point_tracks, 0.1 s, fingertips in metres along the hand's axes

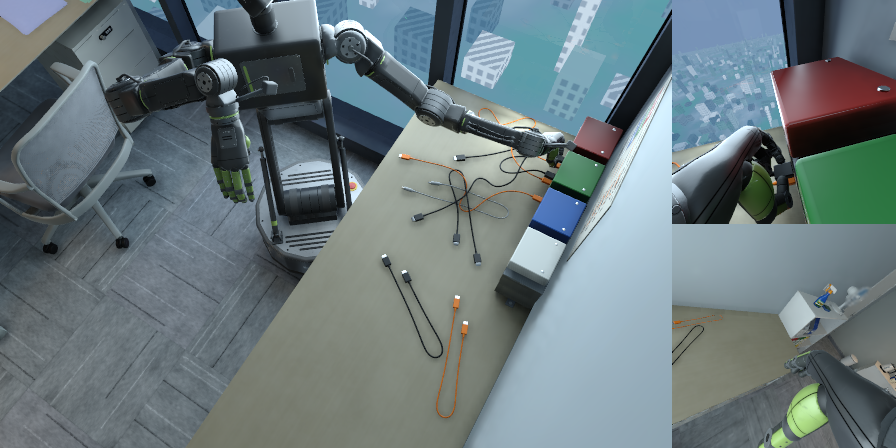R -194 -110 1191, 8 44 89, 10 89 -45, 96, tips 15 -12 123, 21 106 124, 4 106 125, -13 107 122, -28 104 102. L 691 -199 1678, 47 56 68, -43 82 -37, 7, tips 12 -32 106, 18 -62 109, 7 -45 63, -10 -43 56, -22 -42 51. Base. Camera 1526, -8 -44 -89
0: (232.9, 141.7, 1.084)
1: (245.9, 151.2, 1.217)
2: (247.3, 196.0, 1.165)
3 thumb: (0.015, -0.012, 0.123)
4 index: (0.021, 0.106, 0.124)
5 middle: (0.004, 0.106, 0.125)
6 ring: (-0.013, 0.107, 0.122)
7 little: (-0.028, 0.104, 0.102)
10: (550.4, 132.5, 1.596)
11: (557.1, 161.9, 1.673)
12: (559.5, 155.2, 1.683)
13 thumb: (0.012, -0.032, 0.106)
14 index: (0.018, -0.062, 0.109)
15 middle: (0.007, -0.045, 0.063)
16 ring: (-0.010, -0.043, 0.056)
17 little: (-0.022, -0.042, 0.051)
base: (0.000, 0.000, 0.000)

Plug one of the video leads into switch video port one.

0: (233.6, 142.2, 1.084)
1: (246.3, 151.5, 1.217)
2: (247.8, 196.4, 1.165)
10: (551.8, 133.2, 1.594)
11: (559.0, 161.9, 1.672)
12: (560.8, 156.8, 1.679)
13 thumb: (0.018, -0.049, 0.096)
14 index: (0.022, -0.043, 0.097)
